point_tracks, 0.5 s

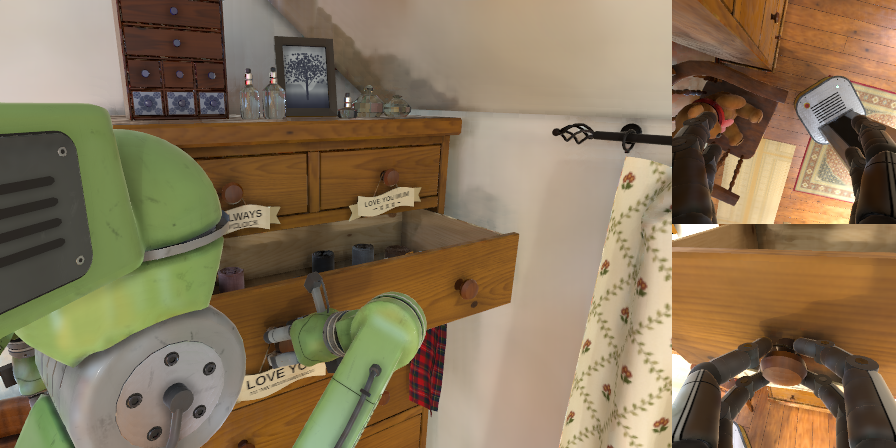R -82 189 712, -58 25 78, 76 -18 62, 19, tips 19 -18 146, 18 17 144, -18 20 146, -18 -21 146. L -457 329 726, 8 93 35, 65 22 -73, 126, tips 18 74 147, 18 -74 147, -18 -74 147, -18 74 147. Camera 1608, 1 -96 -28
0: (326.4, 334.3, 0.619)
1: (275.1, 342.5, 0.700)
2: (295.0, 334.2, 0.724)
3: (0.019, -0.018, 0.146)
4: (0.018, 0.017, 0.144)
5: (-0.018, 0.020, 0.146)
6: (-0.018, -0.021, 0.146)
10: (38.3, 361.3, 0.683)
11: (69.9, 446.4, 0.672)
12: (53.2, 397.9, 0.779)
13: (0.018, 0.074, 0.147)
14: (0.018, -0.074, 0.147)
15: (-0.018, -0.074, 0.147)
16: (-0.018, 0.074, 0.147)

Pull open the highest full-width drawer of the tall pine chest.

0: (326.3, 333.5, 0.619)
1: (273.1, 342.7, 0.698)
2: (296.1, 333.2, 0.726)
3: (0.020, -0.022, 0.145)
4: (0.018, 0.019, 0.144)
5: (-0.018, 0.023, 0.146)
6: (-0.018, -0.025, 0.146)
10: (37.9, 361.4, 0.683)
11: (69.6, 446.5, 0.672)
12: (52.9, 398.0, 0.779)
